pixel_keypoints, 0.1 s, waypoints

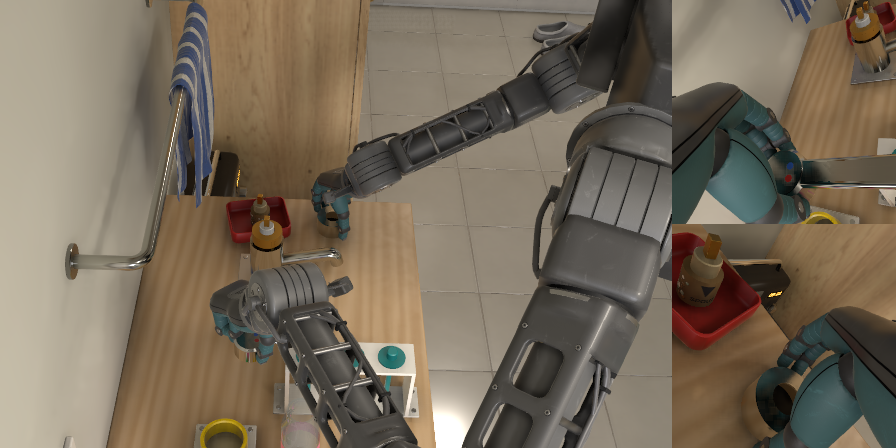R -7 -10 1669, -5 73 68, -46 -62 64, 70, tips 15 4 125, 24 89 126, 7 89 126, -10 40 66. L -117 159 1210, -5 73 68, 62 56 -55, 36, tips 16 -20 124, 24 -70 125, 6 -70 125, -10 -43 56. Base. Camera 1155, 5 -73 -68

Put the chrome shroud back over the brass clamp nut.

R498416500505511501485470499t500504500i500496500m499495500r500500499 L411584500422689503404661497t504465488i497519494m500516494r500501500 B500500500
